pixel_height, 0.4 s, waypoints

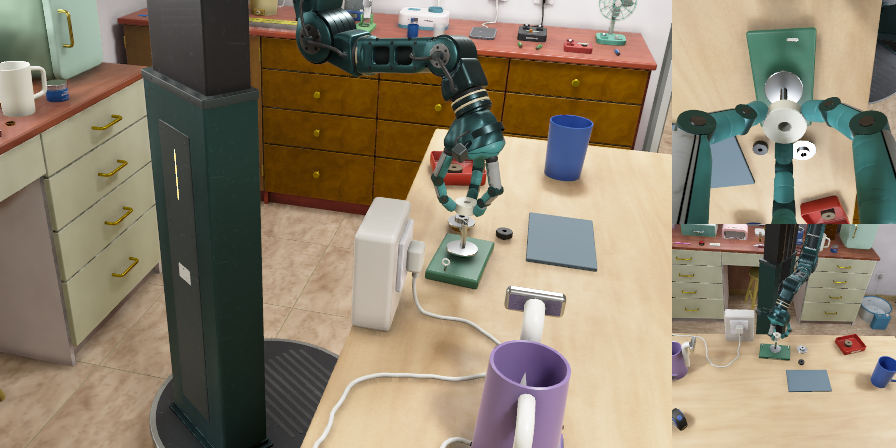R 233 517 1097, 0 100 0, -58 0 81, 35, tips 0 -25 152, 23 13 152, -22 13 152. Base. Camera 638, 1 46 89, 100 -2 0

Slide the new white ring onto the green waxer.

R466210104500500500485t500504499i494499498m505498498 B500500500
